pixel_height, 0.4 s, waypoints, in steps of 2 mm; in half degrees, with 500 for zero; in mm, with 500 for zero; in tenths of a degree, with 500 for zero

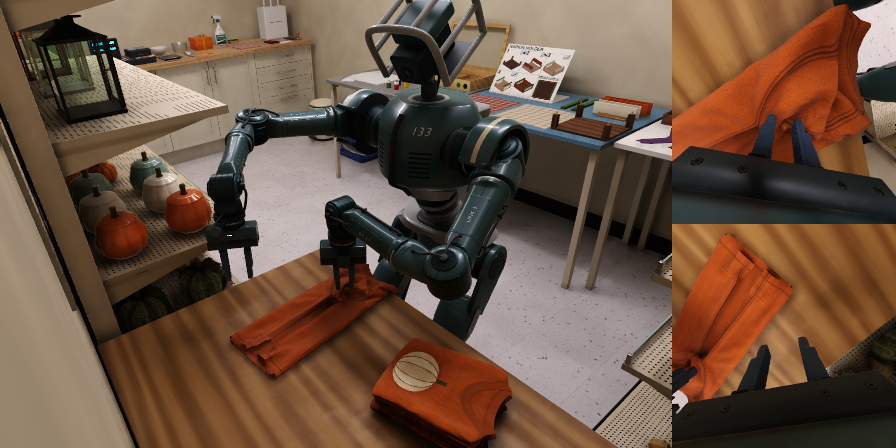R -261 618 892, 2 99 -14, -100 1 -9, 39. L -18 708 957, -1 100 0, 100 1 0, 23. Base. Camera 1551, -3 49 87, 100 6 0

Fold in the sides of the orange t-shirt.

R238272467 L344285417500500500500
